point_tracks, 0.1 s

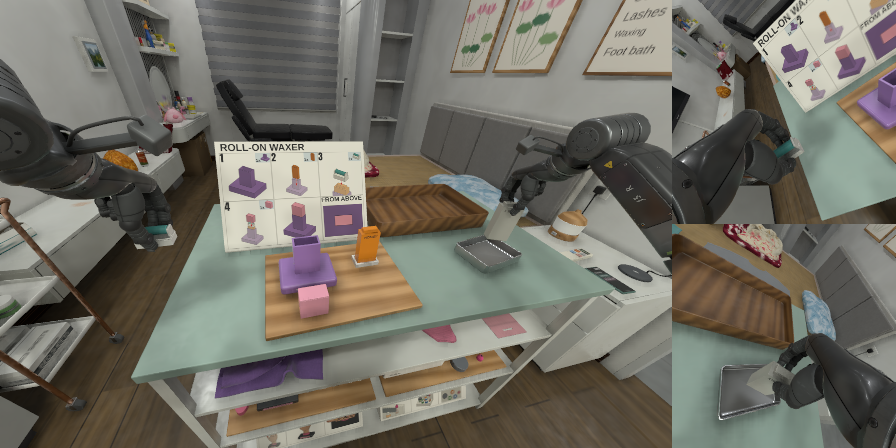R 451 -43 576, -5 84 55, 17 -53 83, 18, tips 15 31 123, 24 64 125, 7 64 124, -10 43 56, -22 41 51. L -285 20 352, -5 83 55, 25 54 -80, 18, tips 16 -30 124, 24 -64 125, 7 -63 125, -10 -43 56, -22 -42 51. Camera 428, 5 -83 -55
0: (535.4, 160.3, 0.511)
1: (514.0, 210.0, 0.560)
2: (506.8, 203.0, 0.592)
3: (0.015, 0.031, 0.123)
4: (0.024, 0.064, 0.125)
5: (0.007, 0.064, 0.124)
6: (-0.010, 0.043, 0.056)
7: (-0.022, 0.041, 0.051)
10: (115.9, 160.1, 0.286)
11: (148.3, 243.1, 0.337)
12: (158.0, 228.7, 0.367)
13: (0.016, -0.030, 0.124)
14: (0.024, -0.064, 0.125)
15: (0.007, -0.063, 0.125)
16: (-0.010, -0.043, 0.056)
17: (-0.022, -0.042, 0.051)

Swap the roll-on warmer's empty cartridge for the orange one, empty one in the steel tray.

0: (533.8, 162.2, 0.513)
1: (511.1, 209.9, 0.570)
2: (506.9, 205.7, 0.588)
3: (0.018, 0.060, 0.111)
4: (0.021, 0.047, 0.119)
5: (0.005, 0.051, 0.118)
6: (-0.011, 0.043, 0.055)
7: (-0.021, 0.041, 0.052)
10: (115.4, 160.1, 0.286)
11: (150.0, 240.1, 0.342)
12: (155.8, 231.4, 0.361)
13: (0.018, -0.056, 0.115)
14: (0.022, -0.052, 0.121)
15: (0.006, -0.051, 0.119)
